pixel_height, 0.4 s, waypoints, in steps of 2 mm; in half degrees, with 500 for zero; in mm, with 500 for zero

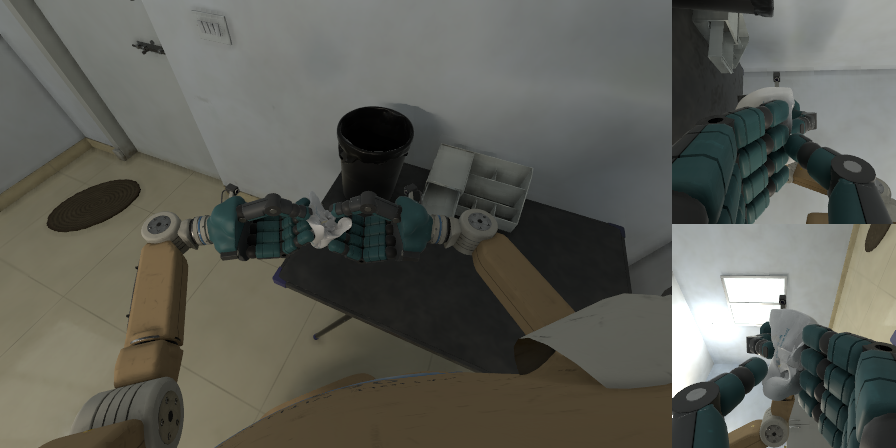R 13 492 364, -99 0 10, 0 100 0, 38, tips 0 -33 180, 43 30 183, 14 30 183, -14 30 183, -43 30 183. L -74 484 364, 99 -4 13, -4 -100 -1, 0, tips 0 14 181, 43 -5 184, 14 -5 184, -14 -5 184, -43 -5 184. Camera 1488, 0 81 59, 100 0 0

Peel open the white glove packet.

R365224494500500500507t500496500i500504500m500504500r500504500l500504500 L300219500t500472485i500512494m500512494r500513494l500512494
